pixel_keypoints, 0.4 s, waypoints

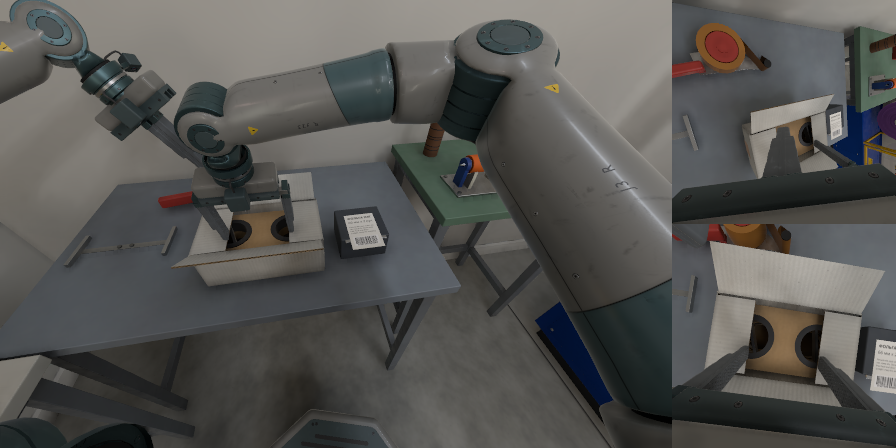R -169 11 526, -3 55 83, 99 -12 12, 128. L -289 -132 529, 49 57 66, 85 -46 -25, 0. Base. Camera 502, 0 -71 -70

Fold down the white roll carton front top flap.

R406451503387513502456500502 L326350640377407620368415621 B500500500
